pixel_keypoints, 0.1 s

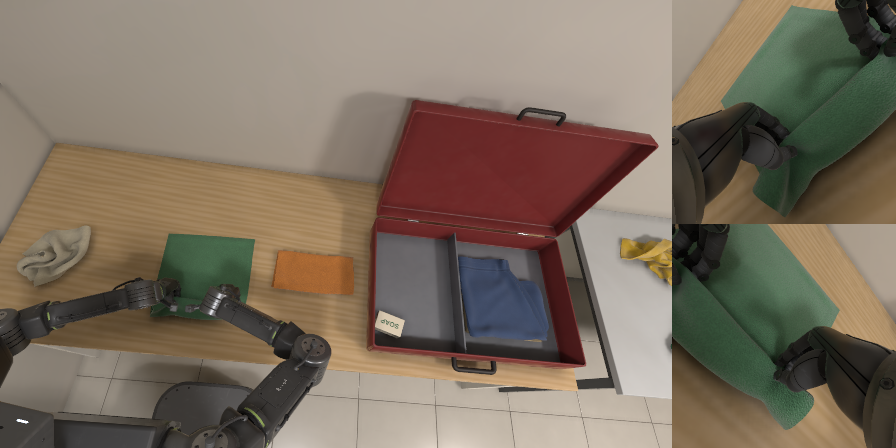R -354 258 1123, -11 69 71, -5 -72 69, 0, tips 12 36 103, 18 47 106, 3 47 105, -10 41 102, -23 42 92. L -513 240 1111, -16 68 71, -13 70 -70, 3, tips 16 -33 103, 18 -50 105, 3 -48 105, -11 -44 103, -23 -45 92. Base. Camera 1965, 12 -44 -89

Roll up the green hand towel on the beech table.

R384591493389623500390609504t500489501i499508499m500508500r500513500l500512500 L329582494336616501341602505t497509501i499495500m500493500r500489500l500489500
